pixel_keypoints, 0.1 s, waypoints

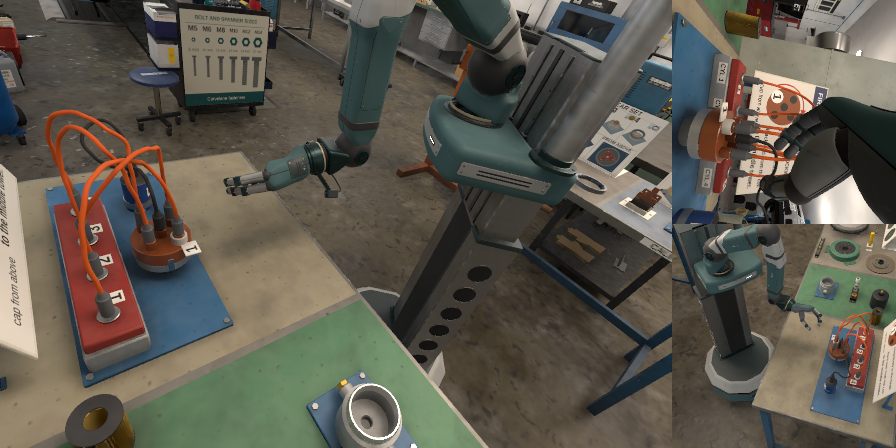R -186 -76 660, -95 13 29, -24 32 -92, 33, tips 15 23 124, 22 71 125, 4 70 125. Base. Camera 1403, 21 -75 -63

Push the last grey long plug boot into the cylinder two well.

done
